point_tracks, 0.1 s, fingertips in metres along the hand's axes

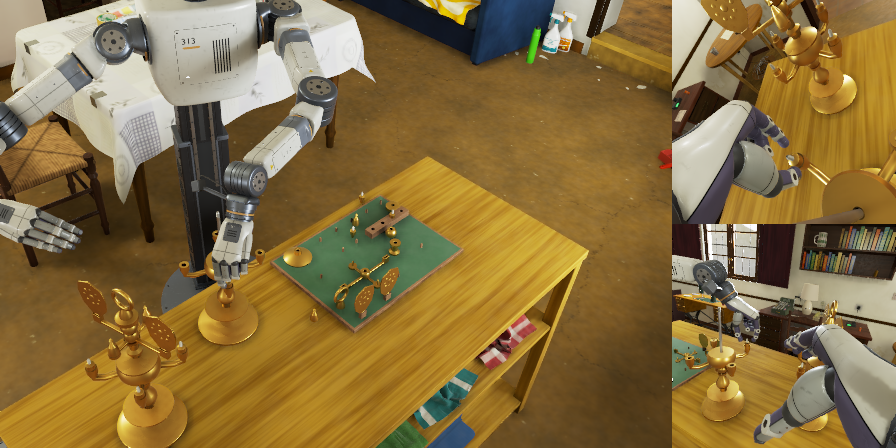R -574 16 1416, 61 40 68, 72 7 -69, 96, tips 15 -12 123, 21 106 124, 4 106 125, -13 107 122, -28 104 102. L -239 114 1477, -6 75 66, 21 -64 74, 15, tips 15 -25 125, 15 -69 126, 7 -42 72, -10 -40 65, -21 -39 59. Base. Camera 2156, 4 -75 -66
0: (8.1, 206.9, 1.334)
1: (50.2, 228.5, 1.456)
2: (74.4, 232.9, 1.376)
3 thumb: (0.015, -0.012, 0.123)
4 index: (0.021, 0.106, 0.124)
5 middle: (0.004, 0.106, 0.125)
6 ring: (-0.013, 0.107, 0.122)
7 little: (-0.028, 0.104, 0.102)
10: (223.2, 234.7, 1.397)
11: (228.5, 269.6, 1.489)
12: (223.2, 280.6, 1.464)
13 thumb: (0.015, -0.025, 0.125)
14 index: (0.015, -0.069, 0.126)
15 middle: (0.007, -0.042, 0.072)
16 ring: (-0.010, -0.040, 0.065)
17 little: (-0.021, -0.039, 0.059)
base: (0.000, 0.000, 0.000)

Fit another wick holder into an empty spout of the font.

0: (8.3, 206.8, 1.334)
1: (50.4, 228.4, 1.456)
2: (74.6, 232.8, 1.376)
10: (231.1, 217.7, 1.394)
11: (235.5, 253.7, 1.486)
12: (231.2, 264.7, 1.460)
13 thumb: (0.015, -0.026, 0.125)
14 index: (0.015, -0.068, 0.126)
15 middle: (0.006, -0.043, 0.073)
17 little: (-0.021, -0.039, 0.060)
